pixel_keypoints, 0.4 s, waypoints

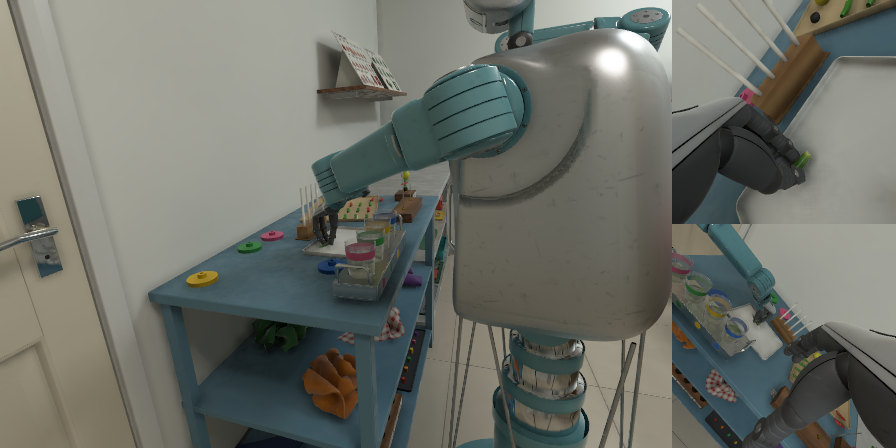R 368 -278 1024, 7 96 28, -98 2 19, 96, tips 15 -12 123, 21 106 124, 4 106 125. L -28 48 1120, 7 96 28, 73 15 -66, 6, tips 15 -31 125, 22 -53 126, 4 -51 127. Base. Camera 378, -7 -96 -28

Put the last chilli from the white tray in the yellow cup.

R629286500t500500500 L487463498492520500488518495t500490498i499504499m501501498 B500500500
